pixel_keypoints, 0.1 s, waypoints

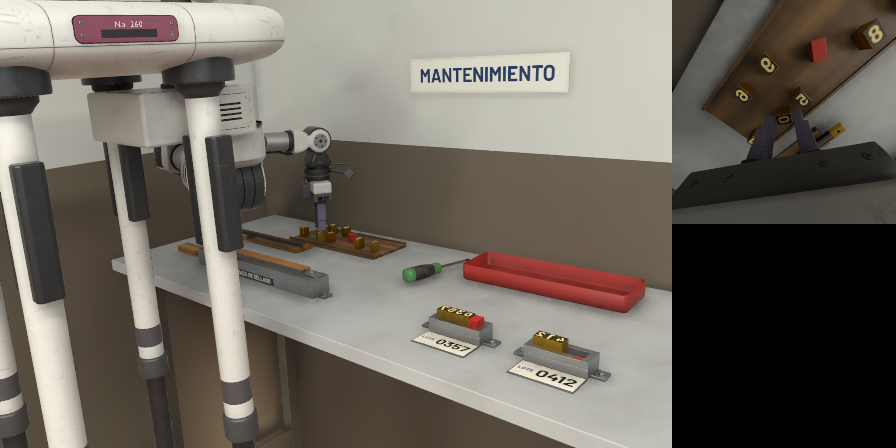R -41 1 1679, 5 97 25, 24 23 -94, 27. Base. Camera 476, -5 -97 -25

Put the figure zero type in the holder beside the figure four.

R481435501482499501485505501 B500501500
